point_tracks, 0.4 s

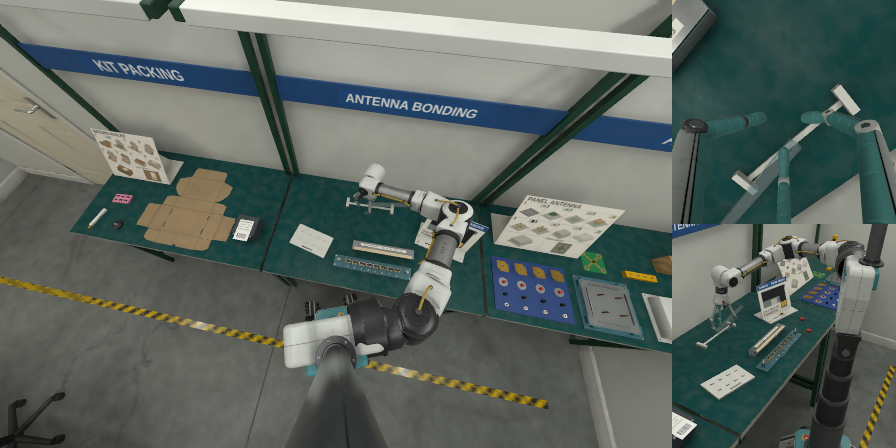R 160 -91 1231, -2 41 91, -12 -90 41, 53, tips 0 -33 199, 28 16 199, -28 16 199. Base. Camera 1160, 0 -41 -91
0: (367.3, 194.8, 1.122)
1: (365.2, 212.2, 1.216)
2: (362.9, 200.6, 1.246)
3: (0.000, -0.033, 0.199)
4: (0.028, 0.016, 0.199)
5: (-0.028, 0.016, 0.199)
base: (0.000, 0.000, 0.000)

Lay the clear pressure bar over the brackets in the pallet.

0: (390.3, 190.4, 1.137)
1: (385.7, 207.9, 1.231)
2: (383.6, 196.4, 1.261)
